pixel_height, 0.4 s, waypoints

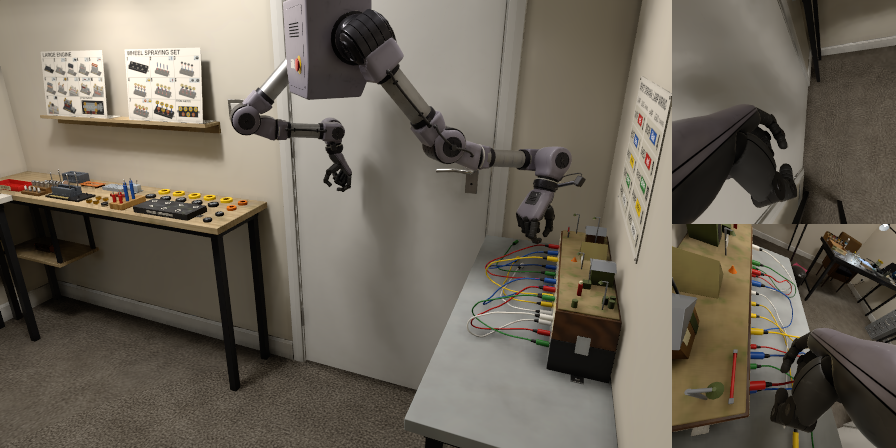R 559 529 1233, 24 97 3, -82 22 -53, 11, tips 16 28 109, 22 64 110, 5 44 73, -11 40 65, -27 38 59. L -24 509 1713, -47 88 -11, -84 -48 -23, 11, tips 15 -28 108, 22 -64 110, 5 -44 74, -11 -40 66, -27 -38 59. Base. Camera 646, -1 35 94, 100 3 0

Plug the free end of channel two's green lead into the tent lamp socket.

R523238131492456493499t500500500i500500500m500500501r500500501l500500500 L332188137500500500501t499500500i500500500m500500499r500499499l500500500 B500500500
